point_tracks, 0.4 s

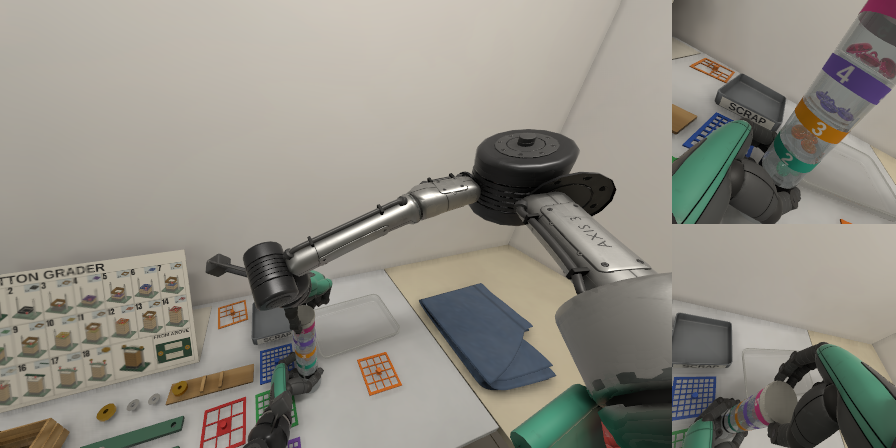R -68 182 456, -2 87 48, 29 -46 84, 42, tips 9 14 124, 25 70 125, 6 72 125, -10 43 56, -22 42 51. L -57 347 555, 67 7 74, 67 37 -65, 25, tips 14 -24 123, 23 -61 124, 7 -66 124, -11 -44 56, -22 -42 51. Base. Camera 618, 2 -88 -48
0: (298.5, 266.2, 0.398)
1: (295.0, 325.0, 0.430)
2: (307.7, 300.8, 0.482)
3: (0.009, 0.014, 0.124)
4: (0.025, 0.070, 0.125)
5: (0.006, 0.072, 0.125)
6: (-0.010, 0.043, 0.056)
7: (-0.022, 0.042, 0.051)
10: (268.6, 385.7, 0.467)
11: (317.4, 370.2, 0.540)
12: (306.5, 356.2, 0.569)
13: (0.014, -0.024, 0.123)
14: (0.023, -0.061, 0.124)
15: (0.007, -0.066, 0.124)
16: (-0.011, -0.044, 0.056)
17: (-0.022, -0.042, 0.051)
base: (0.000, 0.000, 0.000)

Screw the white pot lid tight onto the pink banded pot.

0: (298.6, 266.6, 0.398)
1: (295.5, 321.5, 0.437)
2: (308.7, 304.4, 0.474)
3: (0.023, 0.039, 0.120)
4: (0.022, 0.060, 0.123)
5: (0.005, 0.059, 0.121)
7: (-0.021, 0.042, 0.051)
10: (268.9, 386.0, 0.468)
11: (315.7, 367.7, 0.546)
12: (308.4, 358.5, 0.566)
13: (0.015, -0.054, 0.112)
14: (0.022, -0.054, 0.122)
15: (0.005, -0.048, 0.115)
16: (-0.010, -0.043, 0.056)
17: (-0.021, -0.041, 0.052)
